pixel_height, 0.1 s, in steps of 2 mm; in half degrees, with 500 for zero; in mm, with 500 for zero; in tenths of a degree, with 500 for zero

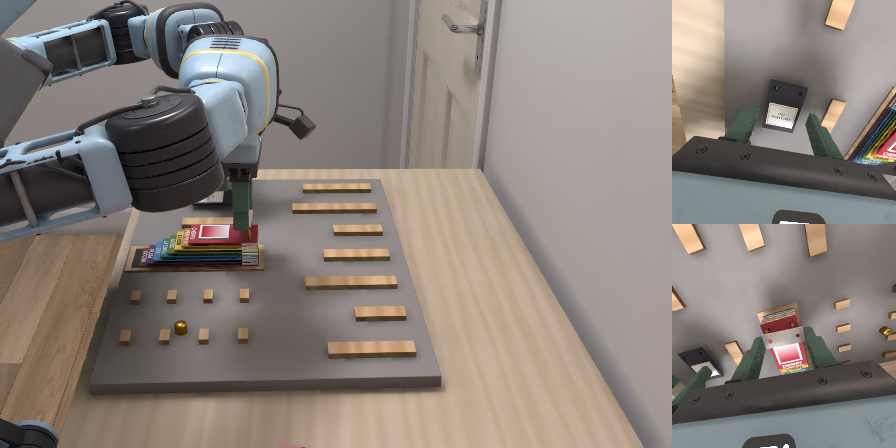R -115 515 1090, -1 100 -1, 2 -1 -100, 55. L -168 543 1286, 1 100 -1, 8 -1 -100, 65. Base. Camera 1410, 1 44 90, 100 -3 0

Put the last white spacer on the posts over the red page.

R248211446501495499490 L221173434 B500500500
